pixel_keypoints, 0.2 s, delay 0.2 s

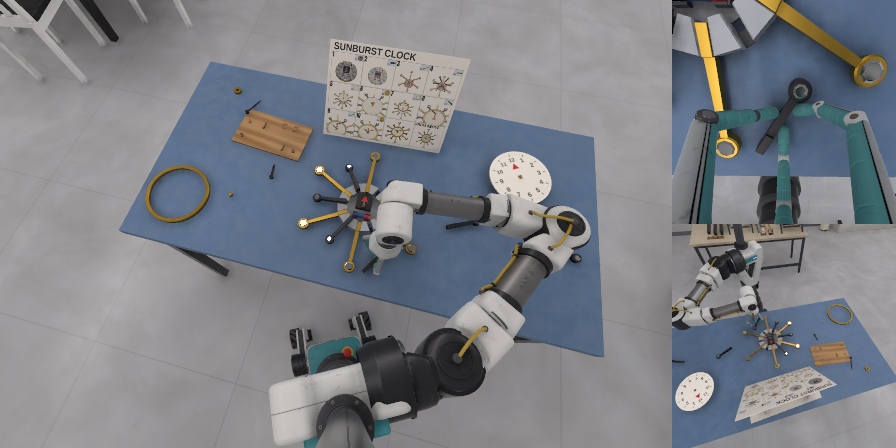R 128 107 945, 0 36 93, 72 65 -25, 21, tips 0 -14 197, 16 9 200, -16 9 200. Base. Camera 1754, 0 -36 -93

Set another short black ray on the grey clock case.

R546534500537547498543554502t500512497i499500500m502499499 B500500500
